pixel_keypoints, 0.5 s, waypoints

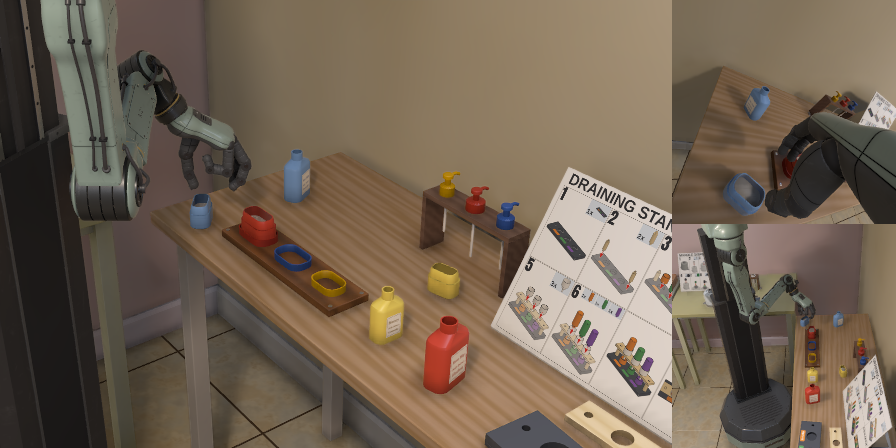R -240 -86 1943, -1 87 49, 99 -4 9, 58, tips 19 17 149, 30 95 150, 8 94 150, -13 48 79. Base. Camera 983, 2 -87 -49

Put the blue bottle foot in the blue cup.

R362346510347428512382430508t500499500i500500500m500500500r500500500
